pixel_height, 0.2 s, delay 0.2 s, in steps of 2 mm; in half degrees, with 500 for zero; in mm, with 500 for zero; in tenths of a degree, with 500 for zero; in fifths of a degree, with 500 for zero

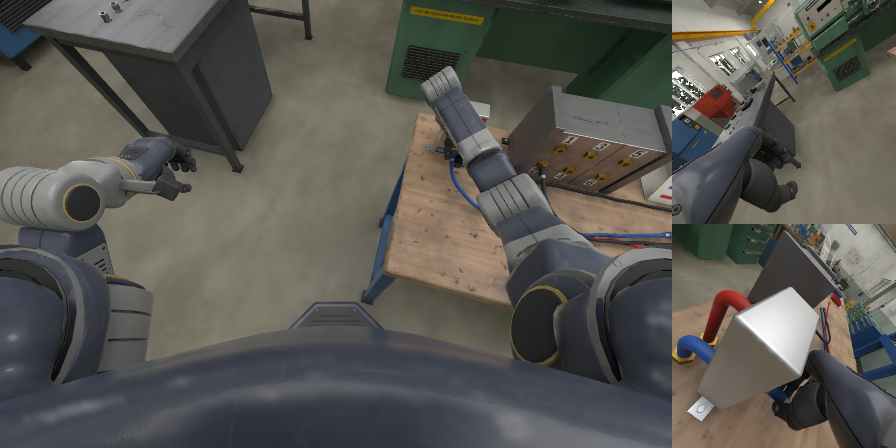R 344 596 482, -1 100 -5, 98 0 -18, 12, tips 15 33 125, 20 61 126, 4 58 125, -13 55 123, -28 56 109. L -298 424 292, 1 98 21, 0 21 -98, 25, tips 15 -27 124, 21 -67 125, 5 -67 125, -12 -68 121, -27 -70 109. Base. Head 0 66. Camera 1521, 0 91 41, 100 0 0

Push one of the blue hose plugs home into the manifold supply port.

R452154463501500500489t502524491i500486495m500494498r501495498l500500499 L186176549500500500501t500500500i500500500m500500500r500500500l500501501 B500500500 E500500
